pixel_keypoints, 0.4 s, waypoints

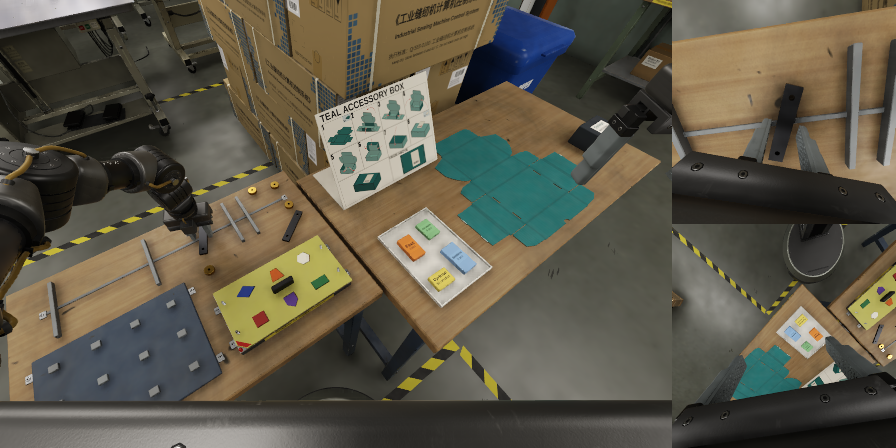R 362 -63 360, 0 58 81, -100 0 0, 110. L -396 31 868, -3 53 85, 97 -18 15, 36. Base. Head 0 54. Camera 740, 0 -58 -81

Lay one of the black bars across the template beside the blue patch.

R883276500 L350481505371513502361517506 B500500500
